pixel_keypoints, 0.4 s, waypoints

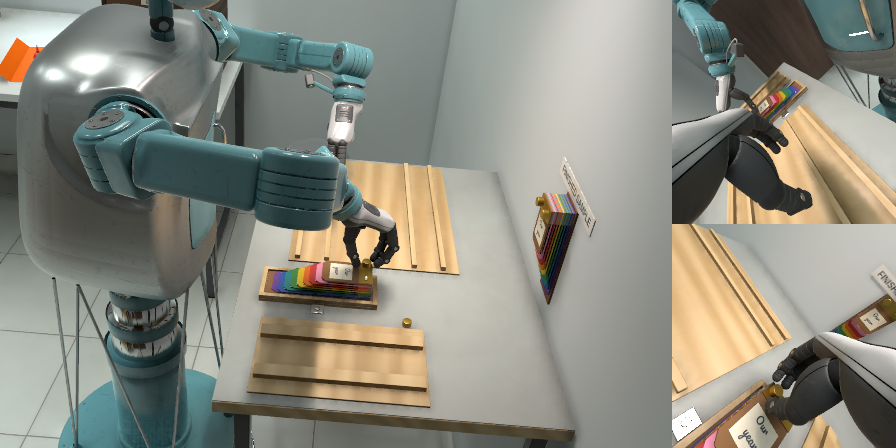R 56 63 1244, -7 83 55, 95 -10 28, 21, tips 15 27 124, 24 63 125, 6 63 125. L -2 -113 1429, -7 82 56, 5 -56 83, 65, tips 15 -7 124, 21 -86 125, 4 -86 125. Base. Camera 808, 7 -82 -56

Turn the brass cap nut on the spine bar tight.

R537467499522560492538542508t500502500i500502500m500502500 L503338500499401502497434498t500500500i500500500m500500500 B500500500
